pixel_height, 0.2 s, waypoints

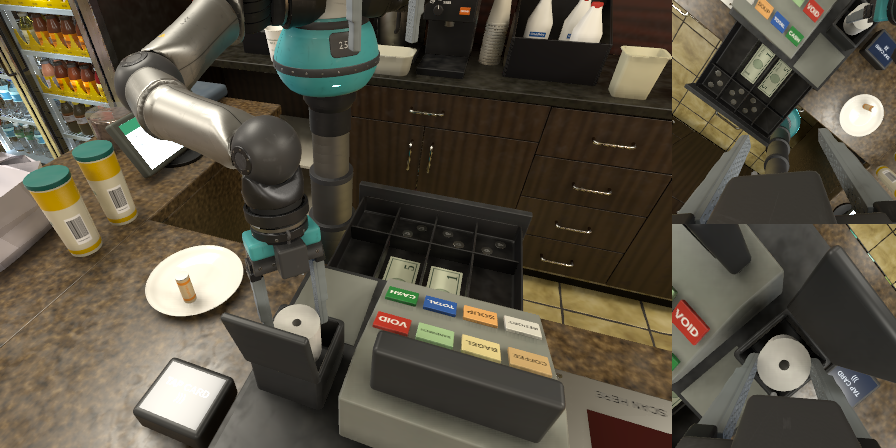R -56 417 307, 7 98 -19, -91 -2 -42, 59. L 65 146 580, 0 100 0, -90 0 -43, 80. Camera 628, -1 64 77, 100 1 0

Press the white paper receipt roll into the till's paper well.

R297338173500500500485
